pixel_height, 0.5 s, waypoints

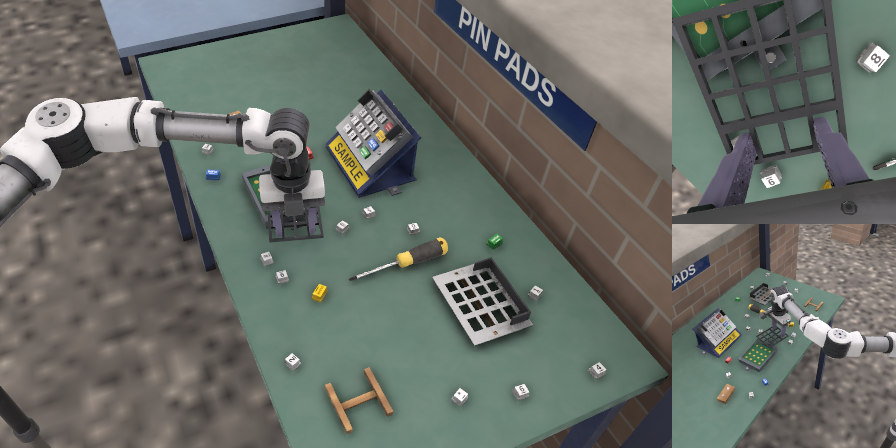R -69 854 782, 2 100 -1, 99 -2 12, 51. Base. Camera 913, 1 73 68, 100 -1 0

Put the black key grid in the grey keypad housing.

R286191048500467500493
